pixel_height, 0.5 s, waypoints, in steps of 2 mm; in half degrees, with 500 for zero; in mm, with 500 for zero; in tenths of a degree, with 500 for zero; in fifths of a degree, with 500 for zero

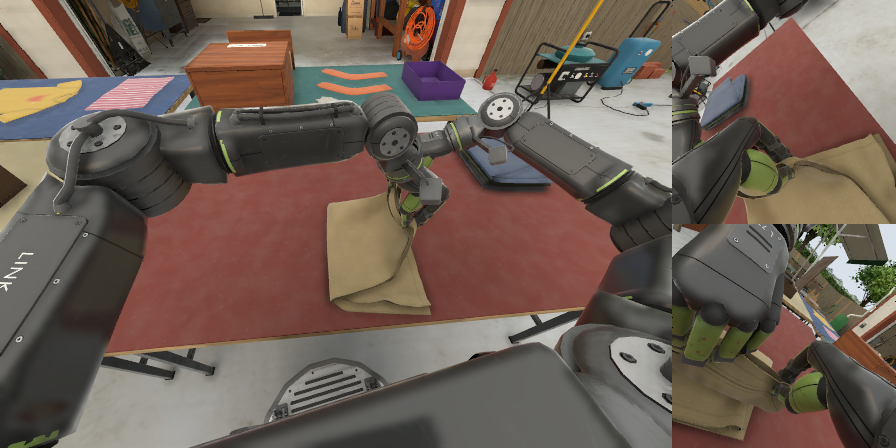R 142 347 421, -31 95 2, -95 -31 7, 0, tips 20 41 124, 22 55 127, 8 51 125, -13 47 122, -28 49 109. L 153 344 291, -7 100 -2, -96 -8 -27, 2, tips 13 -35 124, 21 -51 126, 4 -52 126, -13 -48 122, -28 -49 109. Base. Head -14 50. Camera 1243, 0 77 64, 100 0 0

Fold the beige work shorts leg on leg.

R398195425500500506500t502539475i497471485m497487493r500500500l500500500 L413235426500500502498t508455474i497527486m501515492r500501500l500500500 B500500500
